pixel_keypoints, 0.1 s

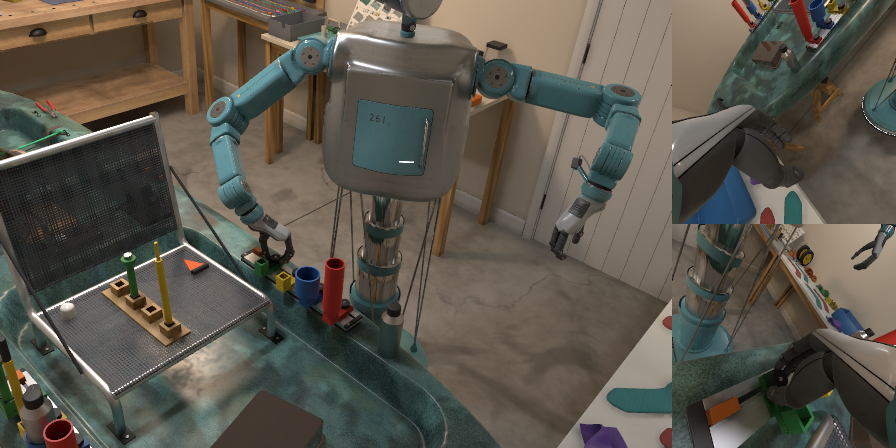R -163 90 1714, -6 83 56, 98 16 -14, 24, tips 15 26 124, 24 65 125, 7 65 126. L 540 51 1466, 18 70 69, 76 -54 34, 40, tips 15 -19 124, 24 -74 125, 6 -74 126. Base. Camera 1066, 6 -83 -55

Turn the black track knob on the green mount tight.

R440493500435547499444549501t502513496i499491498m499491497 L733476500736521499722541501t500499500i500500500m500501500 B500500500
